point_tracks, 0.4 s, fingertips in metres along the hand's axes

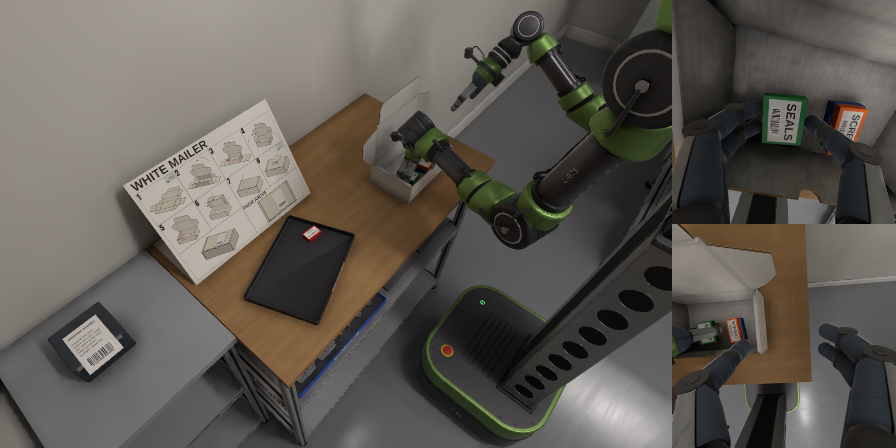R 374 -367 1213, -29 39 87, 64 -60 48, 75, tips 0 -47 146, 12 46 147, -12 46 147. L 221 -153 1252, -9 57 82, 55 -66 52, 46, tips 0 31 145, 12 -32 146, -12 -32 146. Base. Camera 929, 1 -61 -79
0: (487.6, 68.9, 1.108)
1: (454.2, 105.6, 1.190)
2: (470.2, 90.9, 1.236)
3 thumb: (0.000, -0.047, 0.146)
4 index: (0.012, 0.046, 0.147)
5 middle: (-0.012, 0.046, 0.147)
10: (418.1, 143.8, 1.154)
11: (412.8, 166.2, 1.269)
12: (402.8, 179.0, 1.235)
13 thumb: (0.000, 0.031, 0.145)
14 index: (0.012, -0.032, 0.146)
15 middle: (-0.012, -0.032, 0.146)
base: (0.000, 0.000, 0.000)

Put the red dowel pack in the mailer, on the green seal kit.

0: (487.6, 68.9, 1.108)
1: (454.1, 105.6, 1.189)
2: (470.2, 90.9, 1.236)
4 index: (0.012, 0.046, 0.146)
10: (419.7, 136.8, 1.132)
11: (414.4, 159.9, 1.248)
12: (403.8, 173.5, 1.212)
13 thumb: (0.000, 0.033, 0.145)
14 index: (0.012, -0.033, 0.146)
15 middle: (-0.012, -0.033, 0.146)
